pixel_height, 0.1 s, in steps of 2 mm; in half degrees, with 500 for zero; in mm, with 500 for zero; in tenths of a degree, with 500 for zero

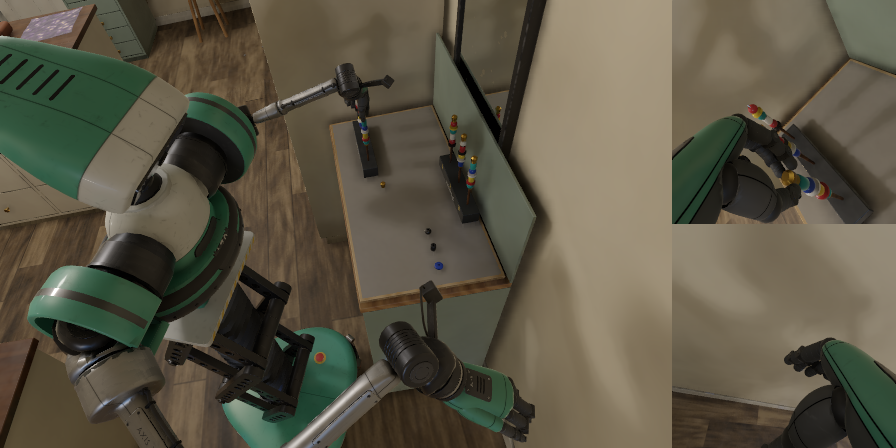R 118 707 182, 0 100 0, 97 0 -23, 96, tips 15 -12 123, 21 106 124, 4 106 125, -13 107 122, -28 104 102. L -37 821 1047, 0 100 0, -10 0 -99, 13, tips 16 -33 124, 24 -61 125, 6 -61 125, -10 -40 66, -21 -39 59. Base. Camera 1865, -11 78 61, 99 14 0

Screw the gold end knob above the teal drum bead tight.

R478401579 L362114522500506500497t499500500i500504500m500499500r500500500l500500500 B500500500
